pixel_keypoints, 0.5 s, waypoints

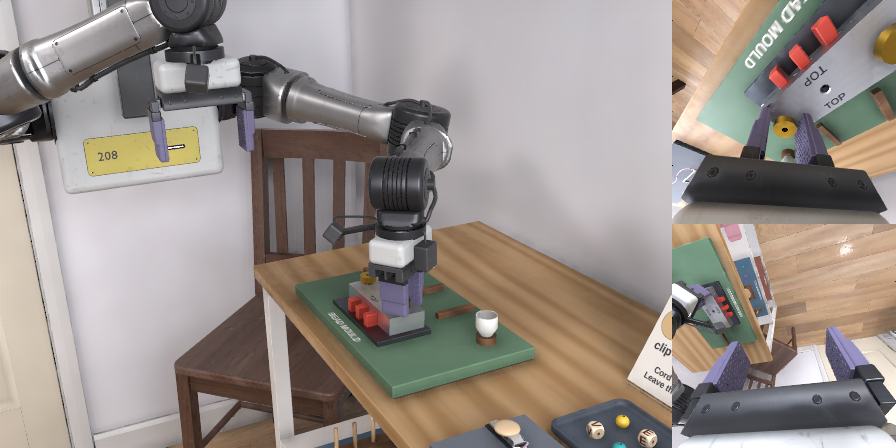R -162 -99 913, 5 94 33, -93 16 -33, 94. L 94 109 1051, 5 94 33, 53 -30 79, 32. Camera 527, -5 -94 -33

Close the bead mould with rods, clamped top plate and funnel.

R358232500 L563494500553603500576621500
